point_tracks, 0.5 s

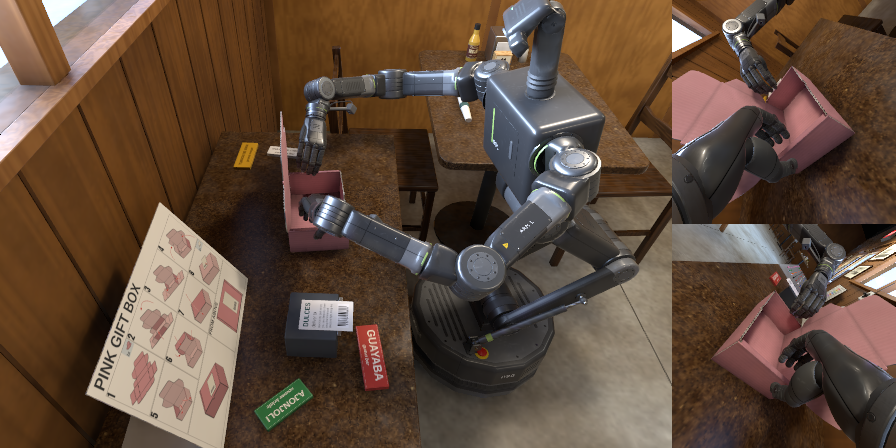R -69 -165 1326, -24 84 49, 11 53 -84, 34, tips 15 22 124, 21 71 125, 4 71 125, -13 71 121, -28 73 109. L -49 7 1150, -28 55 79, 5 83 -56, 33, tips 15 -22 124, 21 -70 125, 4 -70 125, -12 -72 122, -27 -74 109. Base. Camera 899, 0 -72 -70
0: (320.6, 127.8, 1.268)
1: (310.6, 162.7, 1.349)
2: (311.8, 170.5, 1.304)
3: (0.015, 0.022, 0.124)
4: (0.021, 0.071, 0.125)
5: (0.004, 0.071, 0.125)
6: (-0.013, 0.071, 0.121)
7: (-0.028, 0.073, 0.109)
10: (328.2, 197.6, 1.056)
11: (316.0, 234.7, 1.135)
12: (315.4, 217.3, 1.165)
13: (0.015, -0.022, 0.124)
14: (0.021, -0.070, 0.125)
15: (0.004, -0.070, 0.125)
16: (-0.012, -0.072, 0.122)
17: (-0.027, -0.074, 0.109)
base: (0.000, 0.000, 0.000)

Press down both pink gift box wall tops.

0: (315.8, 124.9, 1.274)
1: (316.6, 159.6, 1.363)
2: (317.5, 167.7, 1.319)
5: (0.004, 0.070, 0.125)
7: (-0.028, 0.072, 0.109)
10: (322.8, 200.8, 1.045)
11: (324.0, 239.8, 1.126)
12: (322.5, 222.5, 1.157)
15: (0.004, -0.071, 0.125)
17: (-0.027, -0.073, 0.109)
